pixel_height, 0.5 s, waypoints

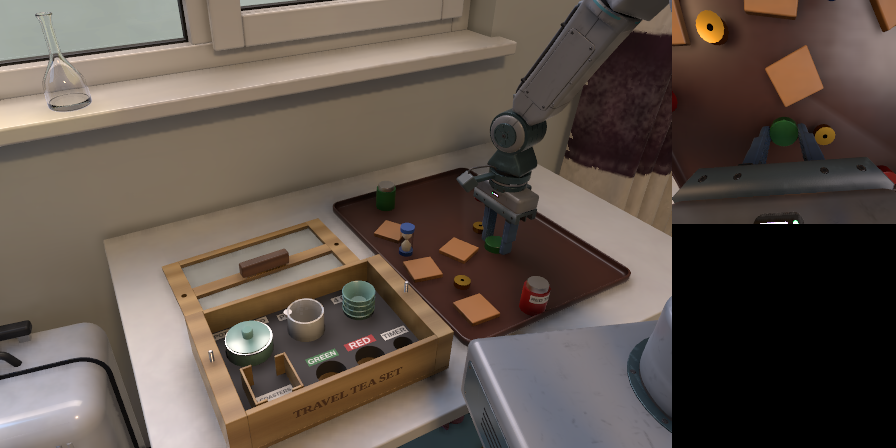R 293 574 813, 0 100 0, -45 0 89, 39. Base. Camera 594, -1 55 84, 100 1 0

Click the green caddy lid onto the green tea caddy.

R490223051500500500491 B500500500
